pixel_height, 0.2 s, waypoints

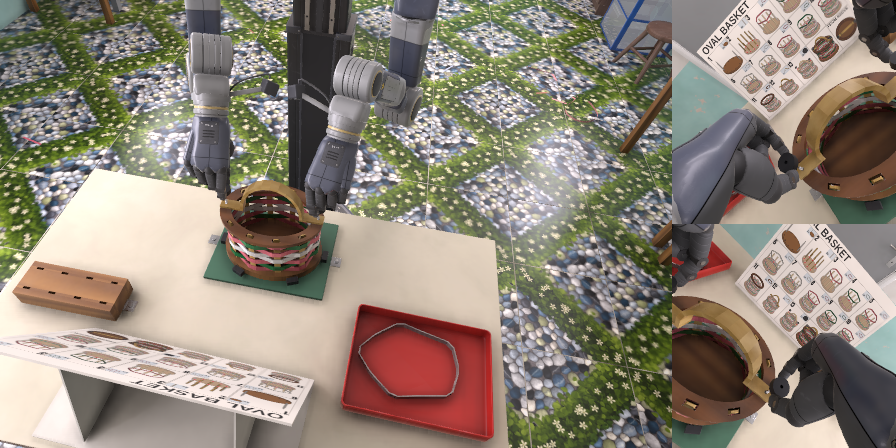R -167 635 596, 0 100 0, -1 0 -100, 10, tips 16 30 124, 16 64 125, 6 45 62, -10 43 56, -22 42 51. L 16 635 564, 0 100 0, 34 0 94, 9, tips 15 -31 124, 15 -65 125, 7 -45 62, -10 -43 56, -22 -41 51. Base. Camera 813, 6 77 63, 100 -7 0

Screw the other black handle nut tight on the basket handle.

R224191167500500500490t501513497i502487496m500500500r500500500l500500500 L319207167500500500491t501489496i502511497m500500500r500500500l500500500 B500500500
